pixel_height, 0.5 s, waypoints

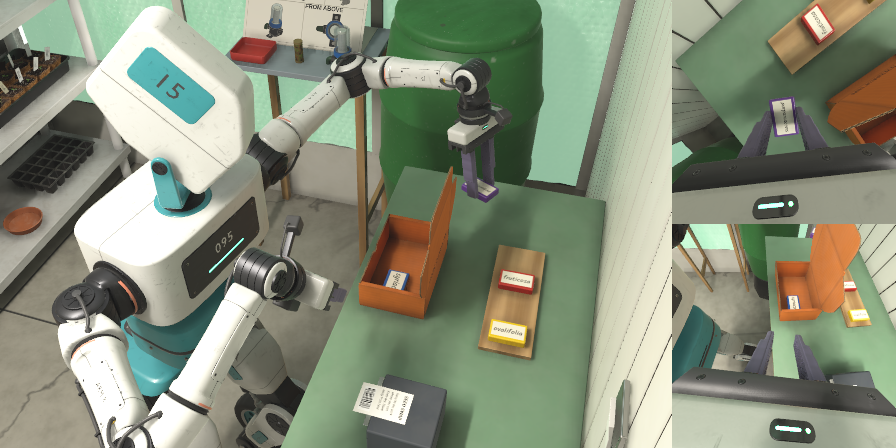R -54 926 838, 33 76 55, 85 0 -52, 38. L 276 994 1193, 14 98 -14, -73 0 -69, 45. Base. Camera 1105, -3 68 74, 100 4 0

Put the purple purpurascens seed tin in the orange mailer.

R327289178500500500500 L443176123501542501489
